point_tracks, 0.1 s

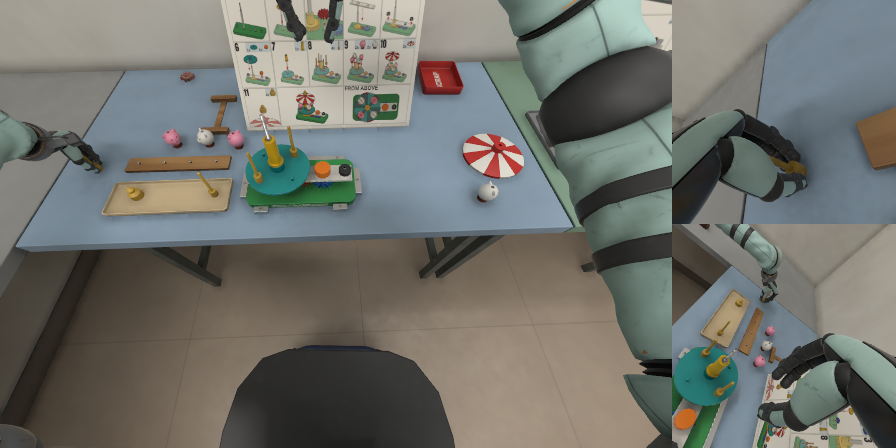R -28 -248 306, 0 47 88, -96 -25 13, 26, tips 13 20 105, 20 59 106, 6 59 106. L -560 -137 552, 0 46 89, 49 77 -41, 11, tips 13 -26 105, 20 -49 106, 5 -50 105. Base. Head 1 46. Camera 440, 0 -47 -88
0: (301.6, -141.5, 0.200)
1: (330.3, 31.5, 0.303)
2: (296.0, 26.3, 0.309)
3: (0.013, 0.020, 0.105)
4: (0.020, 0.059, 0.106)
5: (0.006, 0.059, 0.106)
10: (34.7, 119.6, 0.446)
11: (92.9, 168.3, 0.546)
12: (91.9, 159.2, 0.559)
13: (0.013, -0.026, 0.105)
14: (0.020, -0.049, 0.106)
15: (0.005, -0.050, 0.105)
base: (0.000, 0.000, 0.000)
head: (0.017, 0.803)

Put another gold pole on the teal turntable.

0: (301.4, -141.5, 0.200)
1: (330.3, 31.5, 0.303)
2: (295.6, 26.2, 0.309)
3: (0.013, 0.019, 0.105)
4: (0.020, 0.058, 0.106)
10: (34.9, 119.7, 0.447)
11: (92.8, 166.7, 0.549)
12: (92.2, 160.9, 0.557)
13: (0.014, -0.038, 0.102)
14: (0.019, -0.047, 0.105)
15: (0.005, -0.045, 0.104)
